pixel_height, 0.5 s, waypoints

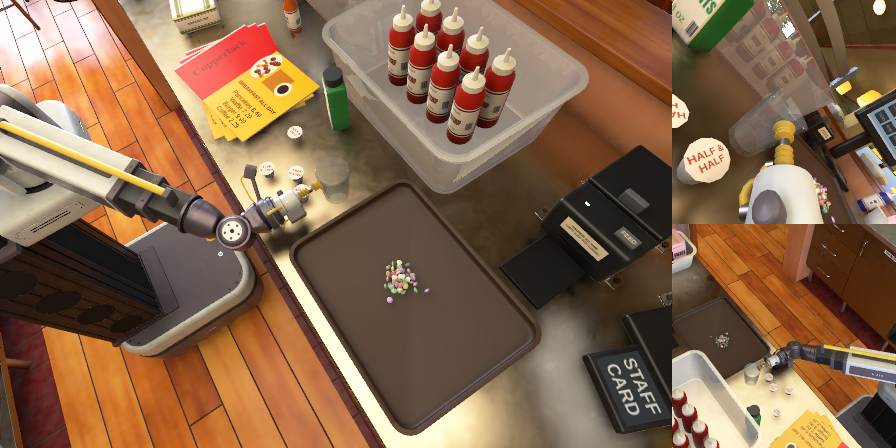R -106 662 412, 86 -6 51, 15 -92 -36, 40. Camera 735, -10 90 43, 99 11 0

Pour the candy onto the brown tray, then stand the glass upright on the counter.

R293187103500500500500
